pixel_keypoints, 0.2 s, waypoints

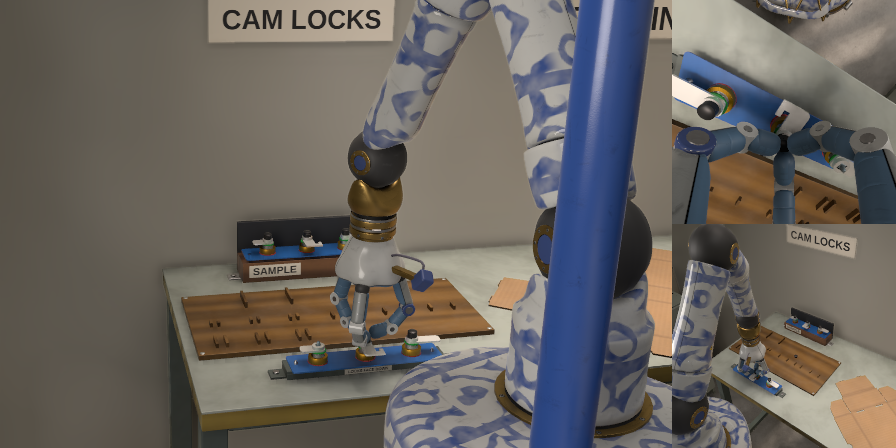R 39 153 1337, -5 94 34, -97 4 -25, 8, tips 0 -12 130, 11 6 131, -10 6 131. Base. Camera 621, 3 -94 -33

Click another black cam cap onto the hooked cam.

R533544501535668500520669502t500513492i482489487m518490487 B500500500
